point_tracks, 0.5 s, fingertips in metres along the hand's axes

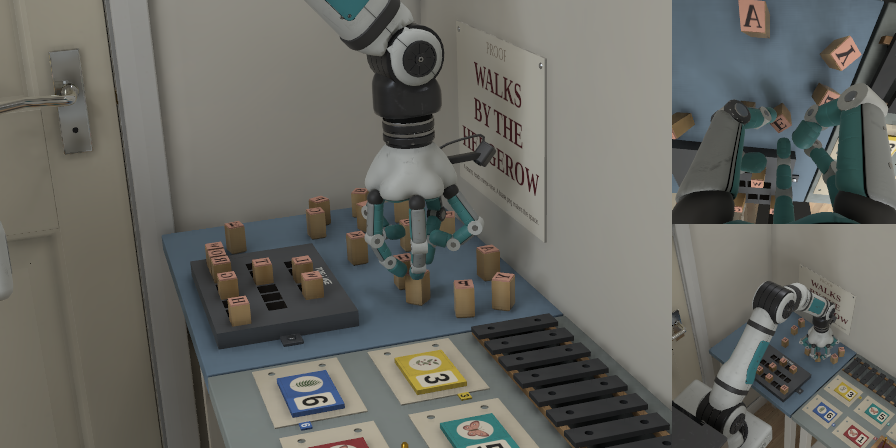R 94 45 1337, 7 94 34, -53 32 -79, 28, tips 0 -28 146, 26 -9 108, 11 15 146, -11 15 147, -26 -8 108. Camera 559, -6 -94 -34
0: (409.2, 164.6, 1.296)
1: (423.1, 253.8, 1.355)
2: (404.2, 267.8, 1.318)
3 thumb: (0.000, -0.028, 0.146)
4 index: (0.026, -0.009, 0.108)
5 middle: (0.011, 0.015, 0.146)
6 ring: (-0.011, 0.015, 0.147)
7 little: (-0.026, -0.008, 0.108)

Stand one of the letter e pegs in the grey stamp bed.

0: (409.5, 182.3, 1.304)
1: (423.0, 270.2, 1.364)
2: (404.6, 284.5, 1.326)
5 middle: (0.011, 0.015, 0.147)
7 little: (-0.026, -0.008, 0.109)
